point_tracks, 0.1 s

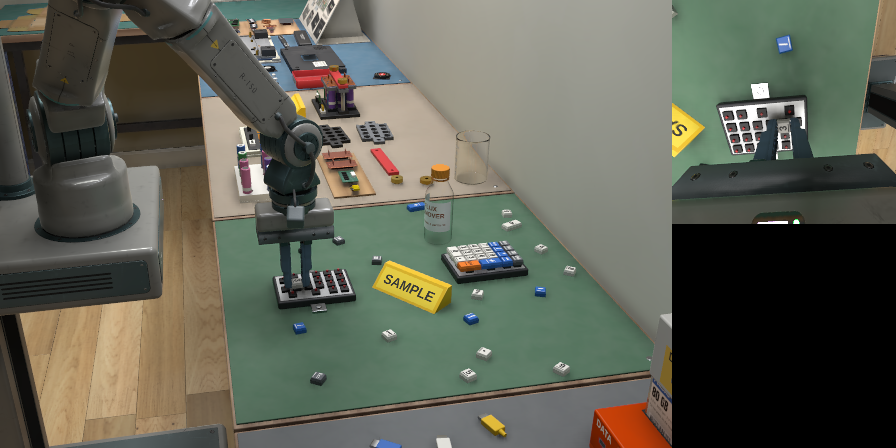R -60 82 1242, 1 90 44, -98 9 -15, 16. Base. Camera 652, -2 -90 -44
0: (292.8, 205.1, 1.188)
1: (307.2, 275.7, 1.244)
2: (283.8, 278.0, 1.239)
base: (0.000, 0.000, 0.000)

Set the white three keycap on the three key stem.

0: (292.8, 205.3, 1.189)
1: (307.2, 275.8, 1.244)
2: (283.7, 278.1, 1.239)
